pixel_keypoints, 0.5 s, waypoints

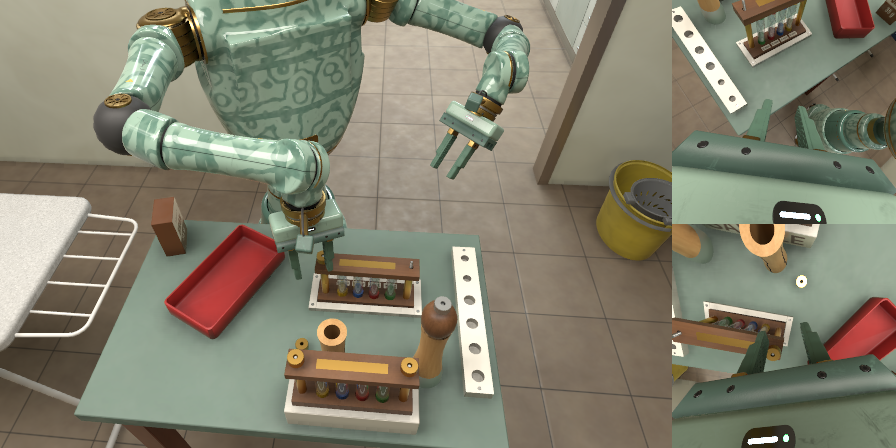R -40 74 806, 7 75 65, -95 24 -17, 46. L 220 -114 942, -47 82 32, -63 -57 53, 33. Base. Camera 808, -3 -66 -75

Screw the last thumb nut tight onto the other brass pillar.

R443529533480591524453626501 L640336500 B500500500
